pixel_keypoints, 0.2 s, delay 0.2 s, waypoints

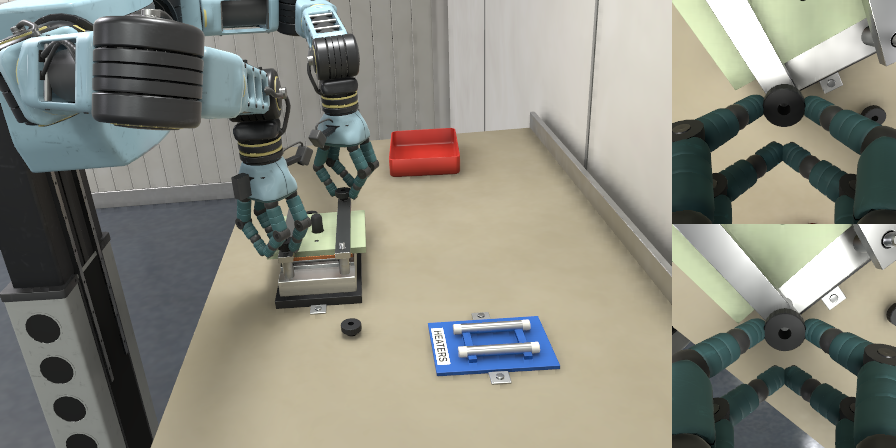R -89 30 968, 9 90 42, 75 22 -63, 22, tips 19 -18 131, 19 20 131, -19 6 127, -19 -6 127. L 22 -65 1147, 10 90 43, -86 -14 50, 22, tips 18 19 130, 19 -19 131, -19 -6 126, -19 5 126. Base. Camera 530, -9 -90 -42

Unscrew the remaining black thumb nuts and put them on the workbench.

R435414494437531482455530507t500515495i500478492m500493497r500507497 L498342502497444492512440513t500483494i500525489m500509495r500492495 B500500500
